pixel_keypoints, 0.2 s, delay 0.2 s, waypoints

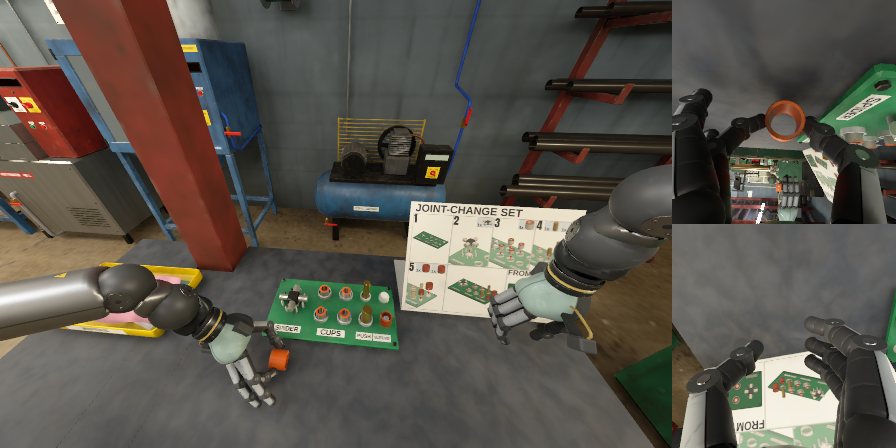R 357 206 436, 0 79 61, -97 -14 18, 42, tips 0 -30 145, 23 29 147, 0 29 146, -23 29 147. L -136 295 494, 64 64 42, 9 -61 79, 33, tips 0 27 144, 23 -78 145, 0 -24 146, -23 -78 145. Base. Head 6 37. Camera 560, 0 -79 -61

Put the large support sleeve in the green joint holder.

R719600501701663500663651502t500500500i500500500m500500501r500500500 L397658485441682487436711510t500485495i500500500m500522493r500500500 B499501500 E499502
